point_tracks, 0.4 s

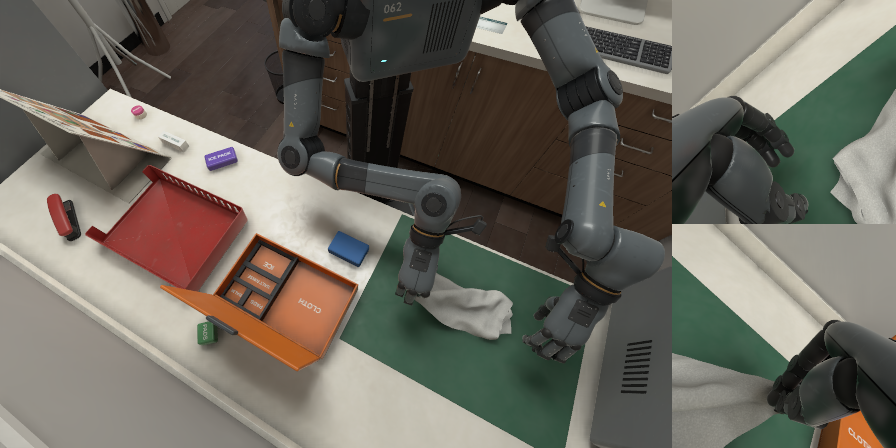R 175 145 699, 4 51 86, -34 82 -46, 0, tips 13 45 123, 23 45 123, 6 55 125, -13 48 120. L 407 212 648, 5 45 89, 48 -79 38, 39, tips 17 -19 123, 26 -74 125, 6 -75 125, -15 -75 121. Base. Camera 800, -5 -45 -89
0: (426.0, 268.0, 0.596)
1: (416.0, 285.0, 0.704)
2: (413.9, 293.4, 0.695)
3: (0.013, 0.045, 0.123)
4: (0.023, 0.045, 0.123)
5: (0.006, 0.055, 0.125)
6: (-0.013, 0.048, 0.120)
10: (572.0, 315.6, 0.542)
11: (539.1, 314.3, 0.660)
12: (532.1, 340.8, 0.637)
13: (0.017, -0.019, 0.123)
14: (0.026, -0.074, 0.125)
15: (0.006, -0.075, 0.125)
16: (-0.015, -0.075, 0.121)
base: (0.000, 0.000, 0.000)

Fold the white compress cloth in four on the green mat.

0: (408.5, 257.2, 0.590)
1: (400.9, 277.1, 0.697)
2: (398.1, 285.3, 0.687)
3: (0.022, 0.079, 0.103)
4: (0.022, 0.029, 0.114)
5: (0.006, 0.041, 0.119)
6: (-0.012, 0.048, 0.120)
10: (571.9, 315.6, 0.542)
11: (539.1, 314.3, 0.660)
12: (532.0, 340.7, 0.637)
13: (0.017, -0.020, 0.123)
15: (0.006, -0.074, 0.125)
